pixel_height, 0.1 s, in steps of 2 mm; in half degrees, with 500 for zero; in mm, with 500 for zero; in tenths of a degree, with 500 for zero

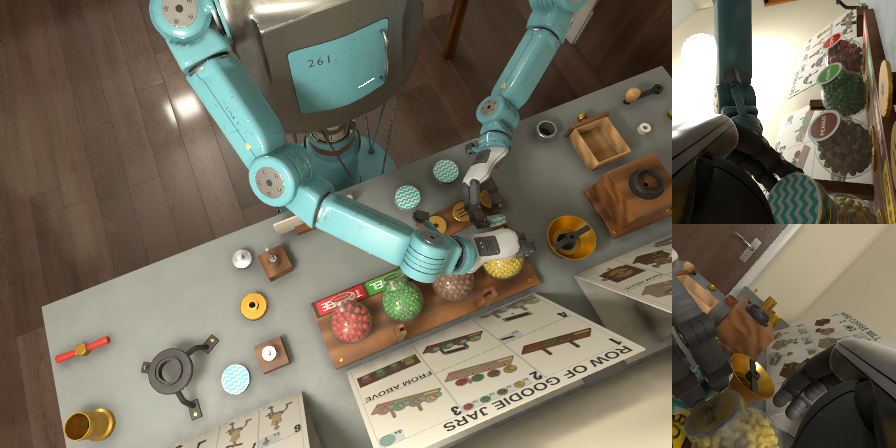R 267 901 268, 37 93 6, 91 -37 16, 45, tips 15 17 125, 21 77 125, 4 77 125. L 255 918 347, 25 40 -88, 70 56 45, 49, tips 15 -14 124, 21 -78 125, 4 -78 125. Base. Camera 1853, -5 94 35, 100 6 0

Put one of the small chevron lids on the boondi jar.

R498254469t500500500m500500500 L490222464500499500485t501479497i499513498m501508498
